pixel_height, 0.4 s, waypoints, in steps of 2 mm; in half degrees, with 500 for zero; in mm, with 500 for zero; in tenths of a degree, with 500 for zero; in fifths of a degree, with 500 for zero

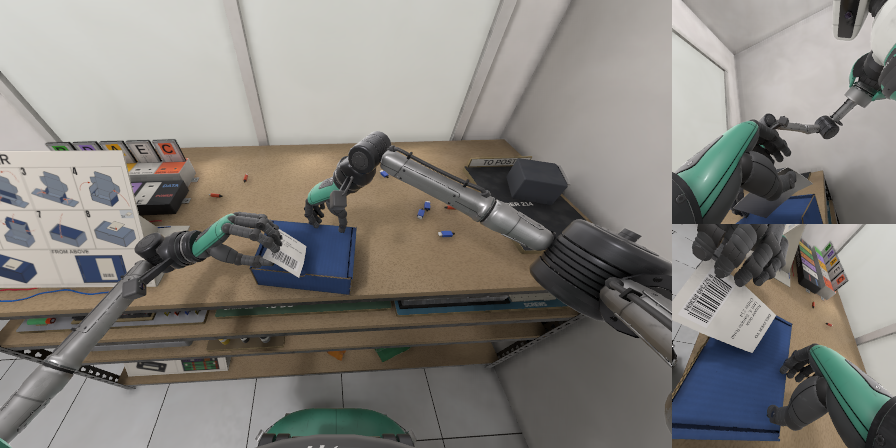R -17 423 391, 13 99 -1, -91 13 41, 50, tips 15 14 125, 20 79 126, 4 80 125, -12 80 122, -28 82 109. L -118 352 257, 92 36 -16, -39 89 -25, 22, tips 15 -28 124, 21 -65 125, 4 -65 126, -13 -66 121, -27 -68 109. Base. Head 0 42. Camera 1334, 0 73 68, 100 0 0

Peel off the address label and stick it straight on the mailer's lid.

R338221470500509500499t500500500i501500500m500500500r500500500l500500500 L272245495500500500501t500500501i500500500m500500500r500500500l500500500 B500500500
